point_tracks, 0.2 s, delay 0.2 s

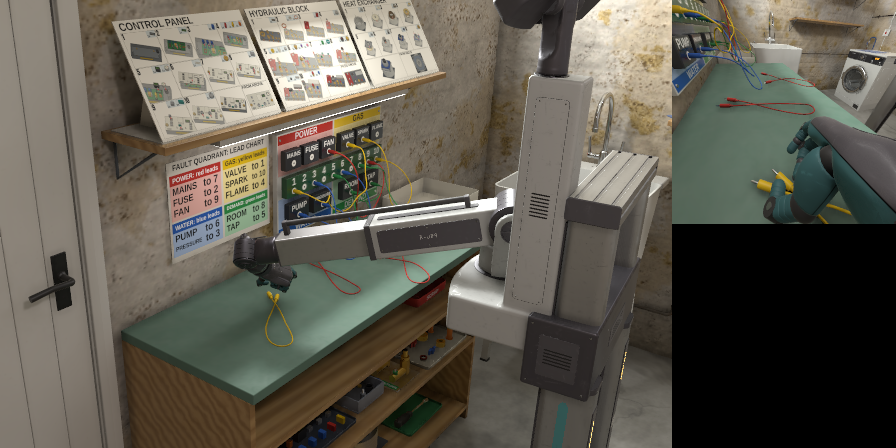R -181 179 2186, -21 59 78, 95 -5 29, 20, tips 16 21 105, 17 76 105, 6 36 87, -9 32 78, -18 32 70. Base. Camera 1027, 2 -93 -37
0: (280.0, 261.1, 2.092)
1: (267.3, 283.7, 2.180)
2: (280.5, 282.6, 2.192)
3: (0.016, 0.021, 0.105)
4: (0.017, 0.076, 0.105)
5: (0.006, 0.036, 0.087)
6: (-0.009, 0.032, 0.078)
7: (-0.018, 0.032, 0.070)
base: (0.000, 0.000, 0.000)

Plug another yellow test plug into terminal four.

0: (273.6, 266.9, 2.082)
1: (262.7, 290.6, 2.169)
2: (276.1, 289.6, 2.179)
3: (0.016, 0.020, 0.106)
4: (0.016, 0.076, 0.105)
6: (-0.009, 0.031, 0.078)
7: (-0.018, 0.032, 0.071)
